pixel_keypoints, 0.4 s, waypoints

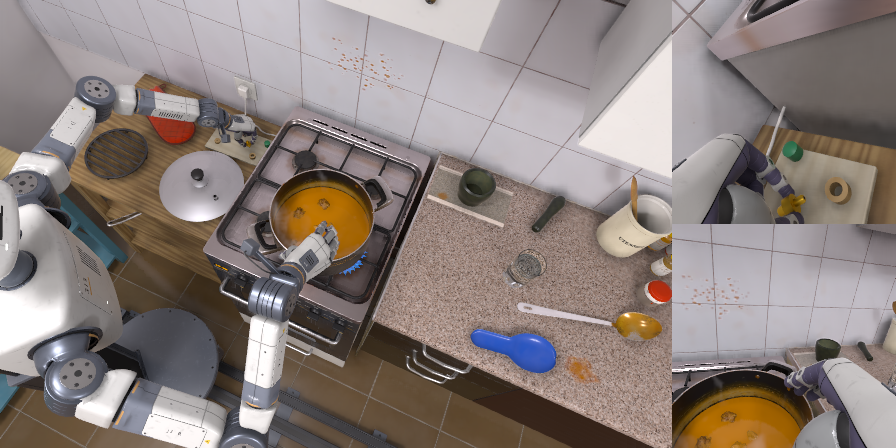R -72 39 982, -18 -14 97, 82 -56 7, 96, tips 15 -12 123, 21 106 124, 4 106 125, -13 107 122, -28 104 102. L -322 -297 1573, -5 45 89, -89 39 -25, 4, tips 16 -34 124, 17 -61 126, 6 -45 63, -10 -43 56, -22 -42 51. Base. Camera 1326, 5 -45 -89

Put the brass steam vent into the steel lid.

R474540500t500500500i500500500m500500500r500500500 L407344502409377503414376501t502479492i502521492m500500500r500500500l500500500 B500500500
